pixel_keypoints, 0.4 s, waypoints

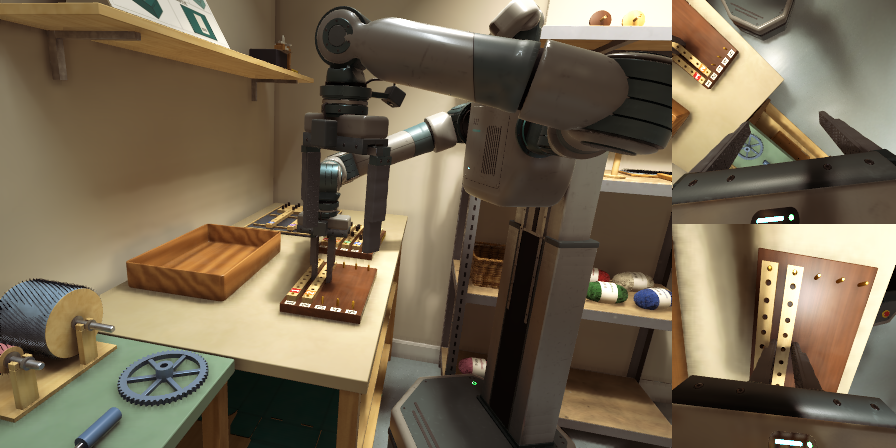R -37 137 1052, -5 96 26, 97 11 -21, 28. L 3 10 595, -5 96 27, 64 24 -74, 128. Base. Camera 1229, 5 -96 -26

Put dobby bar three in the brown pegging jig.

R487507499476571499494575499 L507385502536528500473490502 B500500500
